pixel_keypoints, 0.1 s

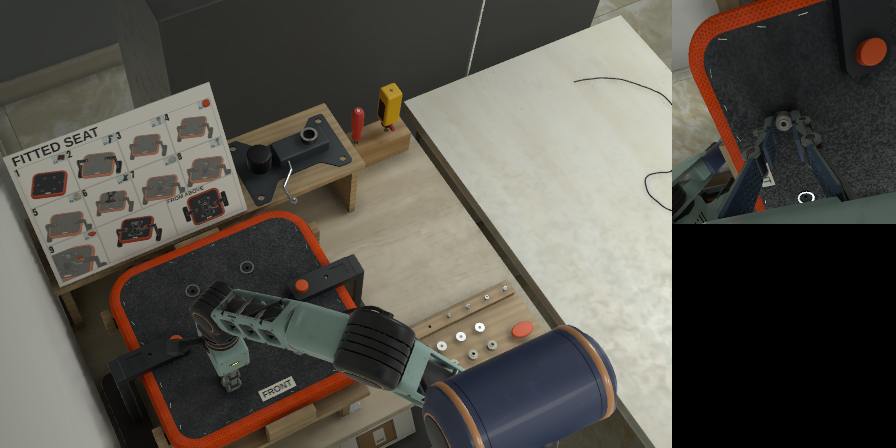R -201 286 1721, -3 54 84, -47 -75 46, 21. Base. Camera 1865, 3 -54 -84

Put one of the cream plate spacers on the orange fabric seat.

R388685500399743498386707502 B500500500
